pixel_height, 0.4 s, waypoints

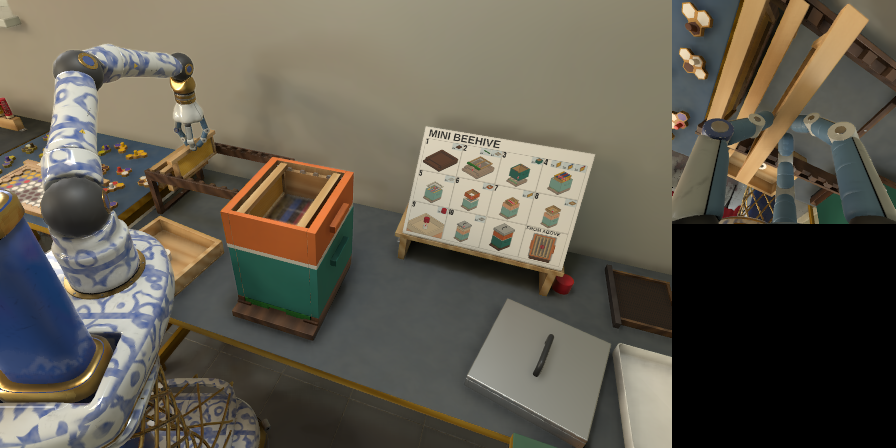R -456 661 1246, -5 100 2, 93 5 -36, 19, tips 0 -21 146, 12 10 145, -12 10 144. Base. Camera 884, 0 62 78, 100 0 0

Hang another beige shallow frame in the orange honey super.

R193124303500500500485t500509496i494494497m505495497 B500500500
